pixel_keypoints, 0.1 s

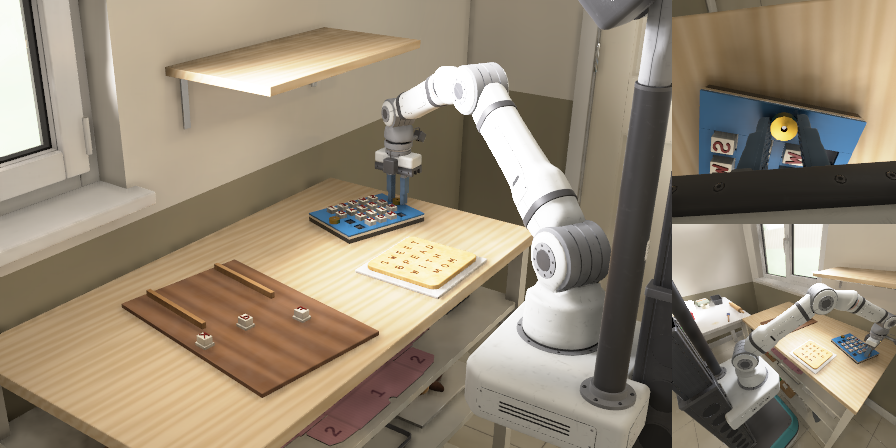R 156 -66 2141, 1 92 39, 79 22 -56, 25. Base. Camera 834, 0 -92 -40

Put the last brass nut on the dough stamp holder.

R561392500558458498562461502
